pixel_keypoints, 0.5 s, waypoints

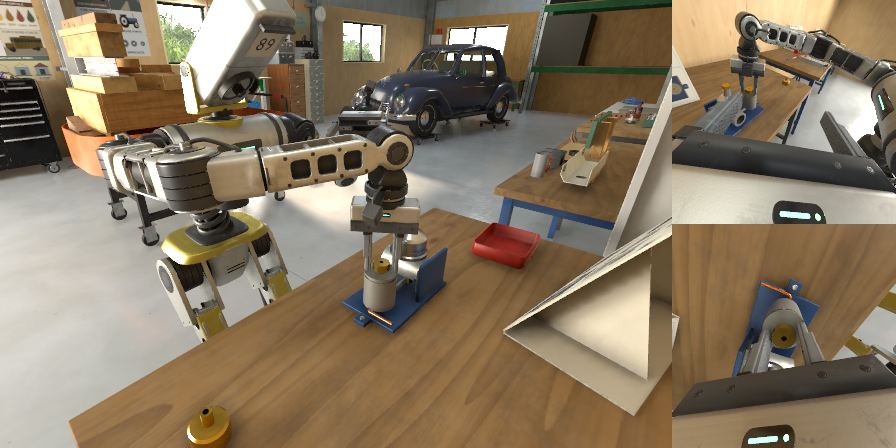R 82 71 622, 0 90 43, -99 -5 12, 37. L 41 -212 835, -27 58 -77, -96 -8 27, 110. Base. Camera 1317, 0 -90 -43

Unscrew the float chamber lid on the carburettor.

R548465500548561493540554506
